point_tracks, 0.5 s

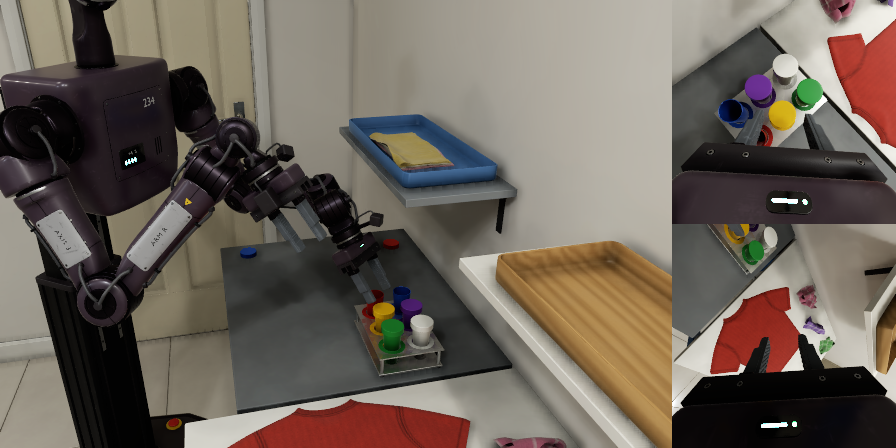R -47 26 971, 56 82 15, 75 -42 -51, 40. L 91 147 1241, 48 87 7, -54 36 -76, 58. Base. Camera 797, -1 -91 -42
0: (267.7, 180.4, 0.953)
1: (295.2, 245.0, 0.986)
2: (320.7, 230.7, 0.955)
10: (350.3, 242.2, 1.233)
11: (367.6, 297.7, 1.212)
12: (384.6, 282.0, 1.271)
base: (0.000, 0.000, 0.000)

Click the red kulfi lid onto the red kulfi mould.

0: (267.6, 180.4, 0.953)
1: (295.2, 245.0, 0.986)
2: (320.6, 230.7, 0.955)
10: (340.1, 228.4, 1.278)
11: (359.4, 280.8, 1.261)
12: (373.2, 265.7, 1.323)
